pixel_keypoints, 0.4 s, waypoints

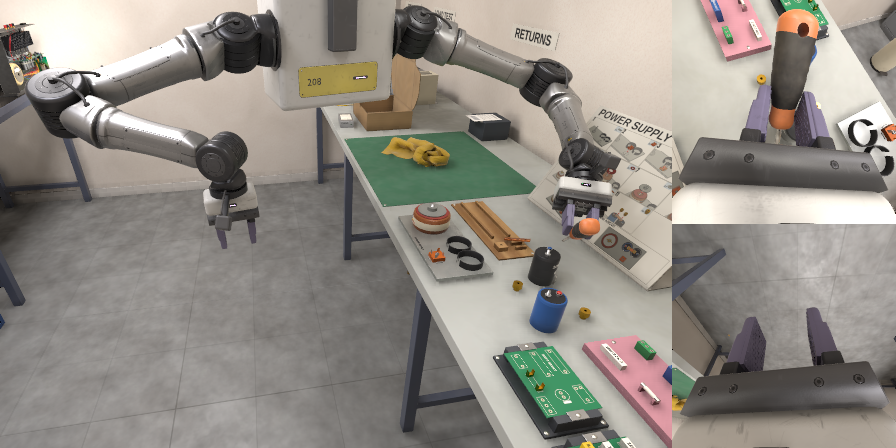R -198 25 851, 3 84 54, -96 18 -22, 46. L 479 8 833, -31 84 -45, -94 -19 30, 29. Base. Camera 1429, 0 -85 -52

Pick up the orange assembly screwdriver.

R431422483453488506432515471 L705433553687475525705477523 B500500500
